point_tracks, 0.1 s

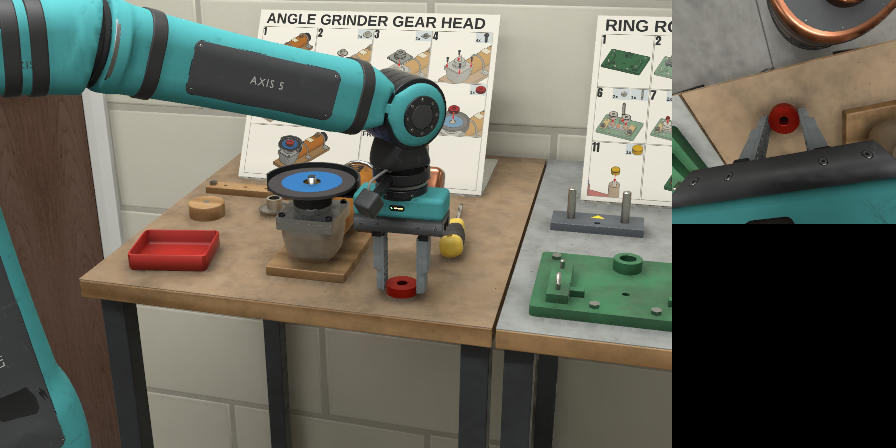R 84 71 1177, 3 93 37, -95 -8 29, 40. Camera 532, -3 -93 -38
0: (400.6, 190.0, 1.132)
1: (424.3, 281.7, 1.168)
2: (378.1, 276.9, 1.185)

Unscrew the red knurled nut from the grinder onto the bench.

0: (400.0, 192.9, 1.134)
1: (420.0, 283.9, 1.172)
2: (381.5, 280.0, 1.186)
